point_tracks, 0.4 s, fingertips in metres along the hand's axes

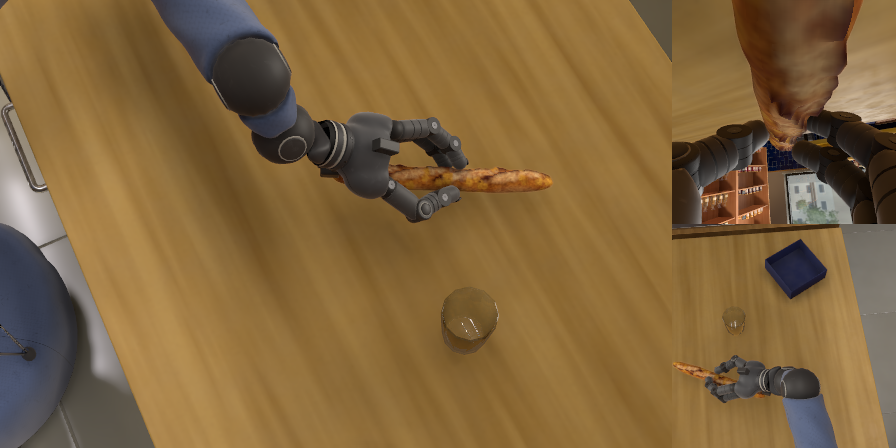R 149 -64 1503, 81 18 56, 4 -97 25, 22, tips 0 -24 177, 15 24 179, -15 18 177. Camera 1454, -2 -38 -92
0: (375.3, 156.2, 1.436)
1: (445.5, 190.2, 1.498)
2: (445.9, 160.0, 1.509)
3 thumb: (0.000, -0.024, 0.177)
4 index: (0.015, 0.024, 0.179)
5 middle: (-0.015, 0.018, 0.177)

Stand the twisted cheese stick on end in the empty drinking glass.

0: (376.7, 154.1, 1.396)
1: (451.0, 179.3, 1.458)
2: (445.0, 162.7, 1.473)
3 thumb: (0.000, -0.017, 0.175)
4 index: (0.015, 0.017, 0.177)
5 middle: (-0.015, 0.017, 0.177)
